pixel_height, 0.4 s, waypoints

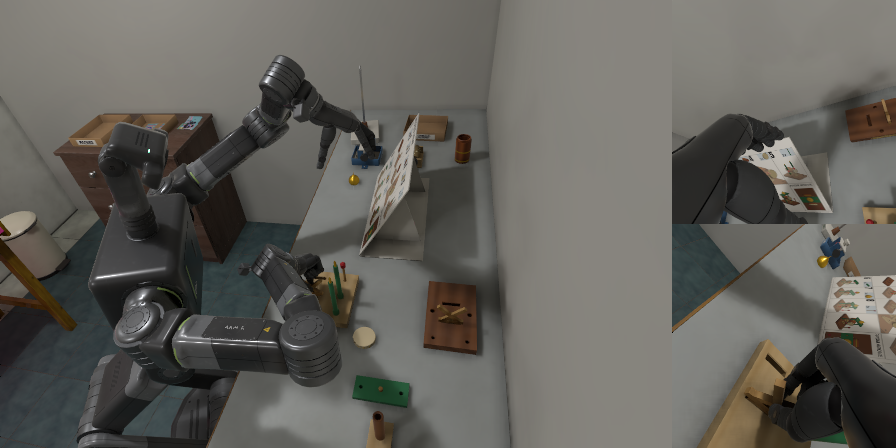R -172 869 751, 25 97 -6, 22 1 98, 0, tips 15 36 124, 16 54 126, 6 44 70, -10 40 62, -21 39 56. L -37 504 796, 0 100 0, -98 0 -21, 96, tips 15 12 123, 21 -106 124, 4 -106 125, -13 -107 122, -28 -104 102. Base. Camera 925, -8 66 75, 99 12 0

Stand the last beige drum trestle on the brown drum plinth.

R306269118500500500500t501514496i502487495m500500496r500500496l500501497 L345157422500500500500 B500500500
